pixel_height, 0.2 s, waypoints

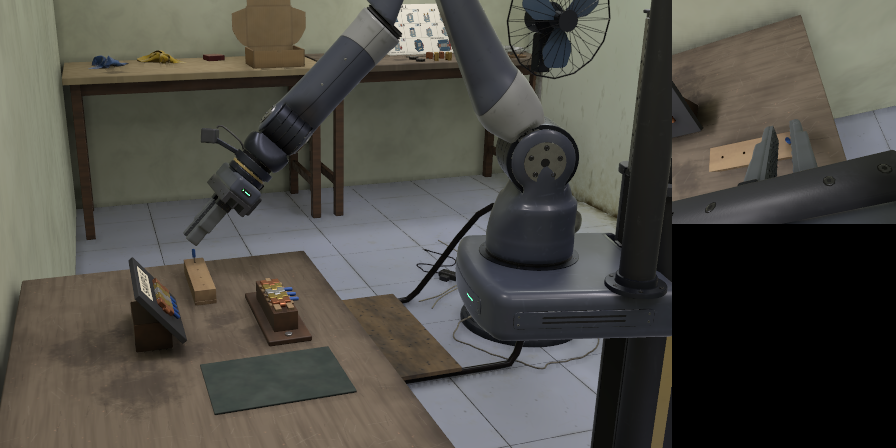R -228 418 1196, -66 71 -25, -35 0 94, 16. Camera 490, 0 32 95, 100 0 0

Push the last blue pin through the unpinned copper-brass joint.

R193235070501499500500
